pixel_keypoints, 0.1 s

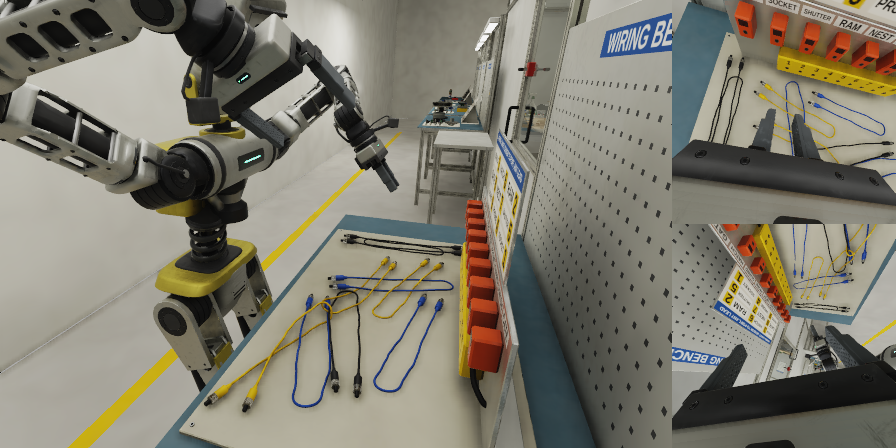R -35 -136 485, 60 38 70, -80 28 53, 110. L 148 -102 970, 56 82 15, -29 36 -88, 24. Base. Camera 530, 0 -92 -38

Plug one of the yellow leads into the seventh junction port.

R392277507510327476446350526 L530383500 B500500500
